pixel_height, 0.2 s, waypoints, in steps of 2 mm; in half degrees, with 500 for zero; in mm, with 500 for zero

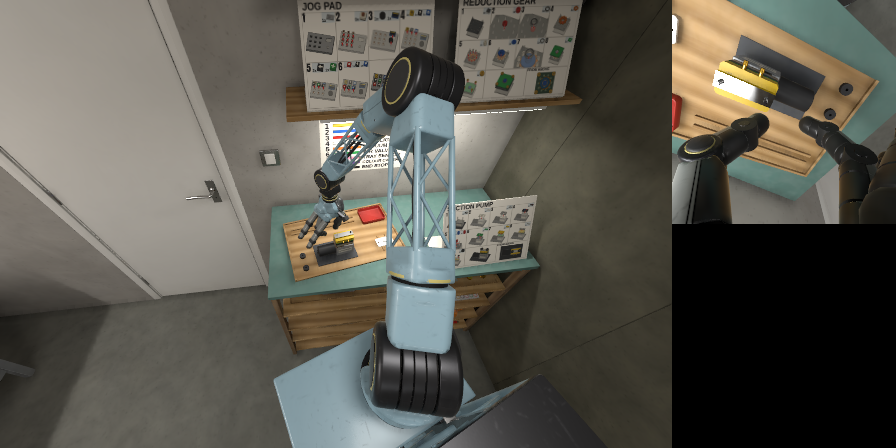R -25 857 725, -1 100 -1, -79 -1 -62, 34, tips 0 -30 176, 30 125 157, 0 28 178, -30 125 157. Camera 1917, 0 75 66, 100 0 0

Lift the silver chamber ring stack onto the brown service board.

R340226529500534500501t500500500i500500500m500500500r500500500
